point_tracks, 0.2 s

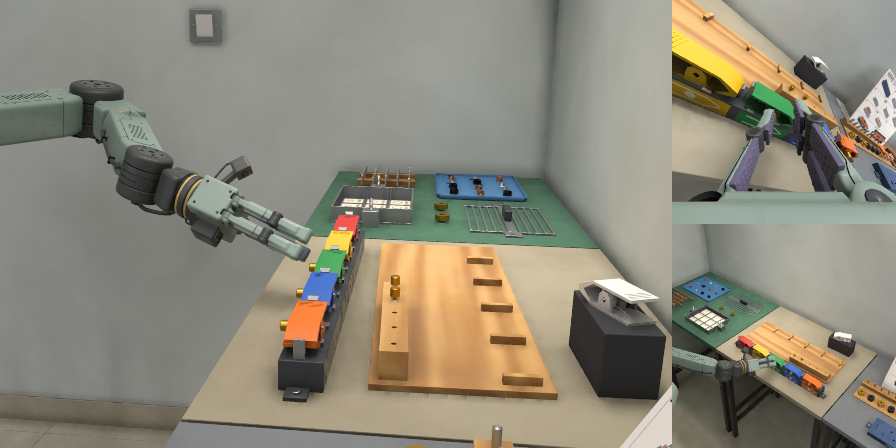R -56 29 988, 88 40 -24, -6 -40 -91, 24. Base. Camera 350, 1 -97 -25
0: (218.2, 209.0, 1.016)
1: (295.4, 250.6, 1.008)
2: (291.7, 238.3, 0.968)
base: (0.000, 0.000, 0.000)

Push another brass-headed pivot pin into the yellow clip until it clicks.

0: (228.1, 179.9, 1.002)
1: (299.6, 232.5, 0.991)
2: (300.3, 215.0, 0.953)
